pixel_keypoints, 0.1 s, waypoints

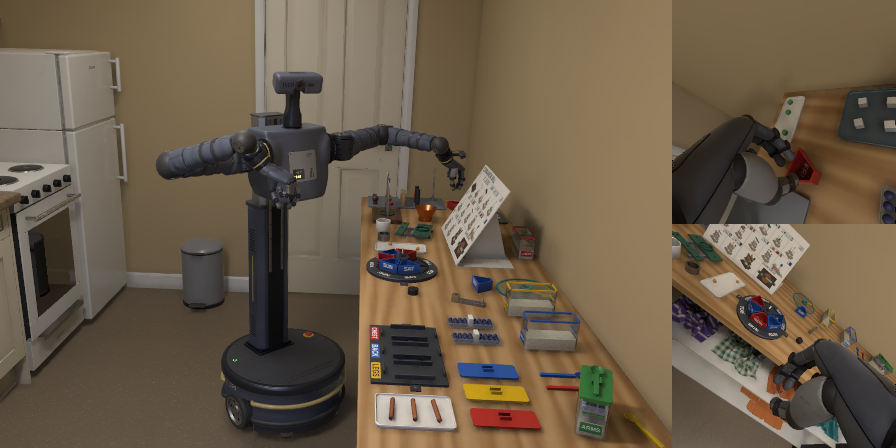R -156 -60 1914, 3 95 31, 100 -4 1, 15, tips 15 32 124, 23 62 126, 7 62 125, -10 40 66, -22 39 59. L 517 -159 2725, 1 95 32, -73 22 -64, 15, tips 15 -32 124, 24 -62 125, 7 -62 126, -10 -40 66, -22 -39 60. Base. Camera 744, 3 -96 -29

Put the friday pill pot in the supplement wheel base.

R447411500441469500455469500i500500500m500500500r500500499l500500500 L621409518618450519619447518t500500500i500501500r499500500l500500500 B500500500
